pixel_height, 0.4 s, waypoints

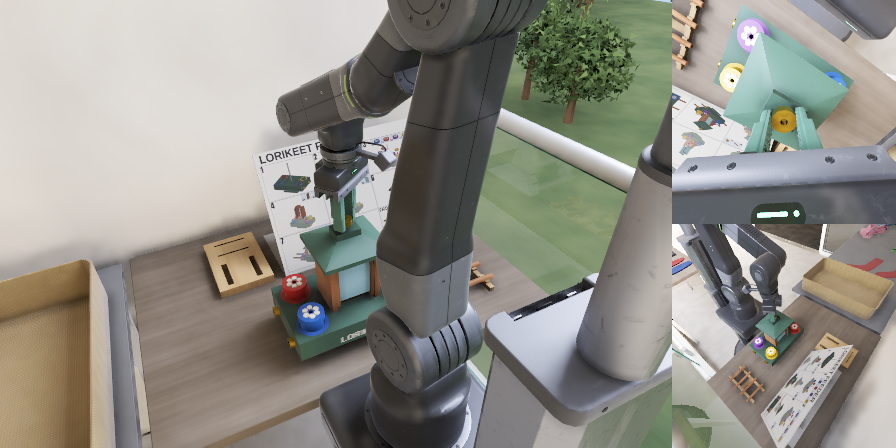R -12 478 701, 0 100 0, -50 0 -86, 27. Base. Camera 738, -3 57 82, 100 6 0

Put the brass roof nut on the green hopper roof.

R344219259500501500513 B500500500
